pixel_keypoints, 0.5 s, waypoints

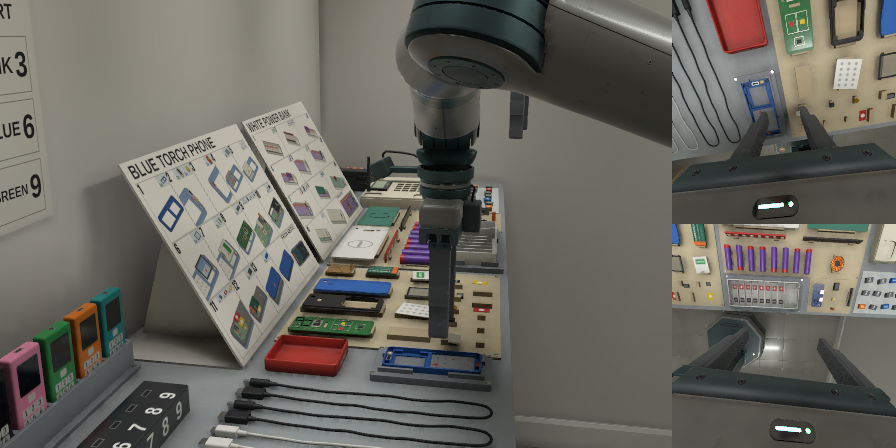R 357 -188 1388, 1 97 26, 31 -25 92, 128. L 139 123 932, 1 97 25, 26 -25 94, 58. Base. Camera 412, -1 -97 -26

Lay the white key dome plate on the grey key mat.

R683262501677363501683349501 L581481630587585622573612630 B500500500
